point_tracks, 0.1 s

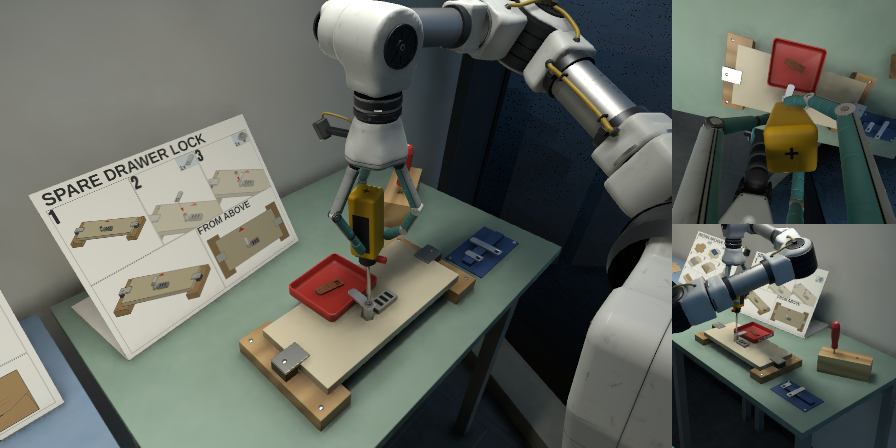R 56 30 666, 2 81 58, 86 -31 40, 44, tips 0 -20 197, 34 -14 195, 5 28 191. Base. Camera 625, 3 -81 -58
0: (374.4, 173.0, 0.597)
1: (354.1, 250.3, 0.653)
2: (389.4, 236.2, 0.679)
3: (0.000, -0.020, 0.197)
4: (0.034, -0.014, 0.195)
5: (0.005, 0.028, 0.191)
base: (0.000, 0.000, 0.000)

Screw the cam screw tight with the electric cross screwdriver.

0: (374.4, 171.9, 0.597)
1: (353.8, 249.3, 0.654)
2: (390.4, 234.8, 0.680)
3: (0.000, 0.009, 0.187)
4: (-0.036, 0.002, 0.169)
5: (0.034, -0.031, 0.156)
